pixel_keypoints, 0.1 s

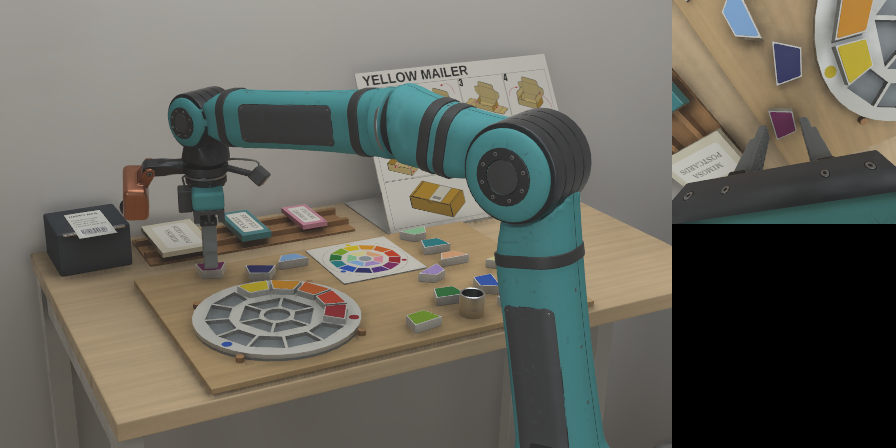R -200 48 1605, 0 93 36, 17 35 -92, 44. Camera 667, 0 -93 -36

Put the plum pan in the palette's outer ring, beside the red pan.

R371447502
